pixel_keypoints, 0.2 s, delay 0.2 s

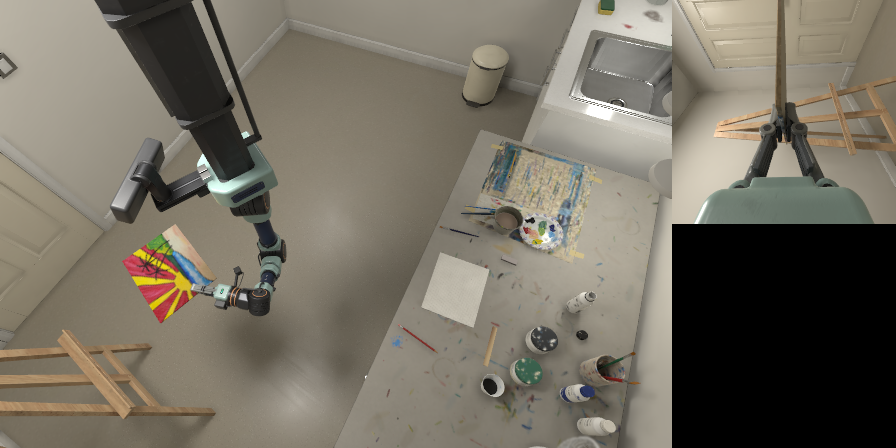R -481 222 1283, -97 -16 17, 8 48 87, 3. Base. Camera 1451, -7 -48 -87

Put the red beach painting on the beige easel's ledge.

R391606499359594502360596495 B590526427
